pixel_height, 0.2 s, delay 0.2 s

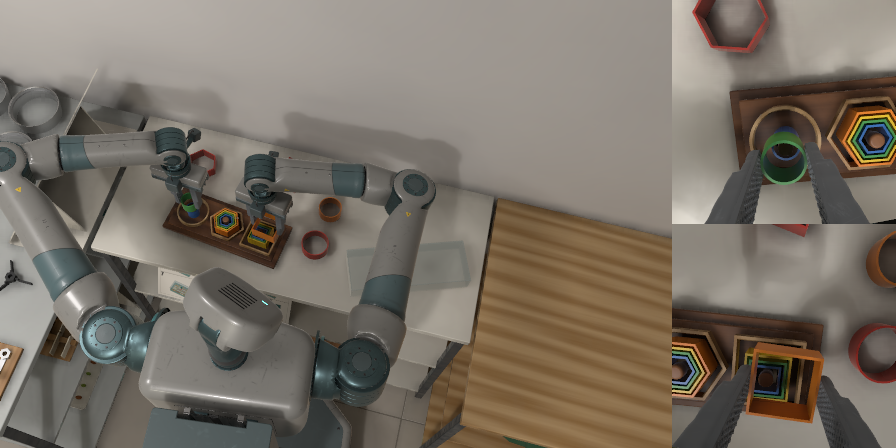R -116 1536 729, 1 100 0, 92 -1 -39, 61. L -322 1539 794, 0 100 0, 95 0 -30, 41. Base. Camera 1633, 3 90 43, 100 -4 0

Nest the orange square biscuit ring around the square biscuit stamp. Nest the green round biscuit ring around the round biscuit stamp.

R258225096500496501496 L188199095500500500496
